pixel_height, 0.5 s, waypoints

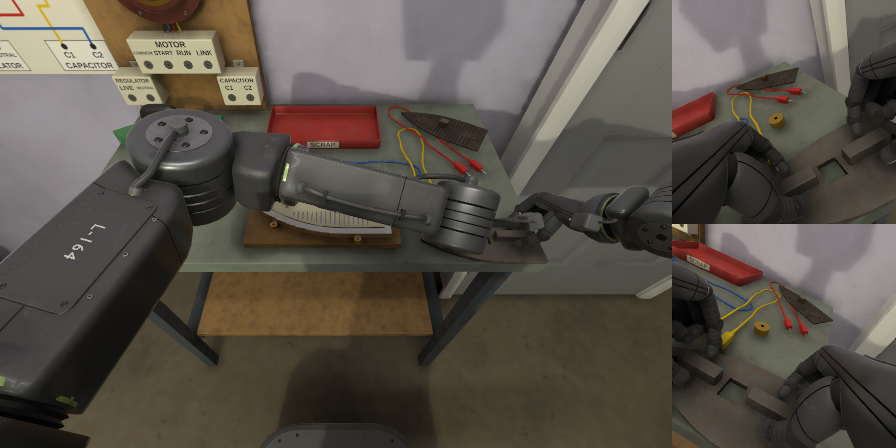R 303 429 312, -34 94 0, 1 0 100, 15, tips 13 20 104, 13 59 105, 5 36 63, -9 33 55, -18 33 50. L 207 428 314, 34 94 0, 0 1 -100, 15, tips 13 -20 105, 13 -59 106, 5 -36 62, -9 -33 55, -18 -33 50. Base. Head 0 52. Camera 454, 0 79 61, 100 0 0

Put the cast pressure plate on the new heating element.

R514234021500500500498t500503500i500498500m500500500r500500500l501500500 L457233022500500500497t500497500i500504500m500500499r500500500l500500500 B500500500 E499499
